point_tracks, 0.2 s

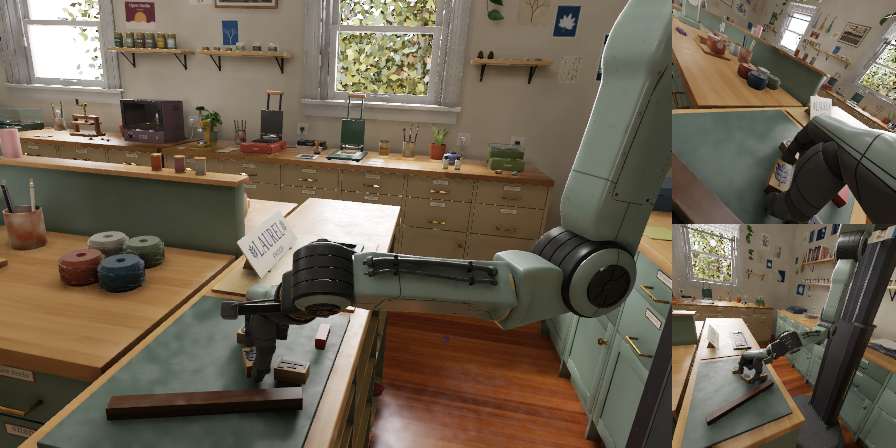R -129 206 679, -26 88 39, -31 -46 83, 33, tips 19 19 148, 20 90 150, 7 52 89, -13 48 80. Base. Camera 1305, 4 -95 -31
0: (268.3, 291.1, 0.631)
1: (256.1, 365.3, 0.656)
2: (251.2, 341.4, 0.701)
3: (0.019, 0.019, 0.148)
4: (0.020, 0.090, 0.150)
5: (0.007, 0.052, 0.089)
6: (-0.013, 0.048, 0.080)
base: (0.000, 0.000, 0.000)

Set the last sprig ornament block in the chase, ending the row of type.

0: (268.5, 292.6, 0.633)
1: (255.6, 362.4, 0.666)
2: (252.3, 346.0, 0.696)
3: (0.020, 0.023, 0.149)
4: (0.020, 0.084, 0.150)
5: (0.007, 0.053, 0.089)
